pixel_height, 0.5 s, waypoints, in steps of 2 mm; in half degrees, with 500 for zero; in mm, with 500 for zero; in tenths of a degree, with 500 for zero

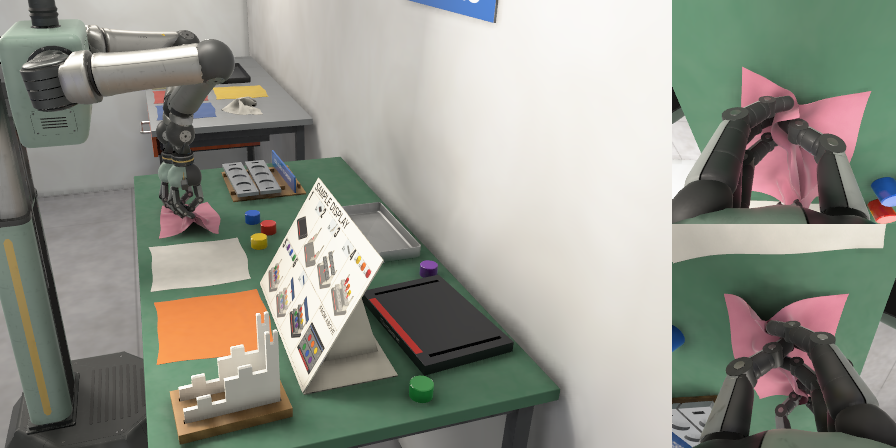R -417 742 1645, 0 100 0, -96 0 -29, 0, tips 0 1 142, 23 -9 141, 0 17 147, -23 -6 142. L -479 779 1775, 0 100 0, 96 0 29, 0, tips 0 2 141, 23 1 142, 0 -15 146, -23 2 142. Base. Camera 1617, 0 43 90, 100 -1 0

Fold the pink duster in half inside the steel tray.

R187209441t500515490i500501500m500485495r500500499 L179197431500500500500t500486492i500502500m500515495r500502499 B500500500
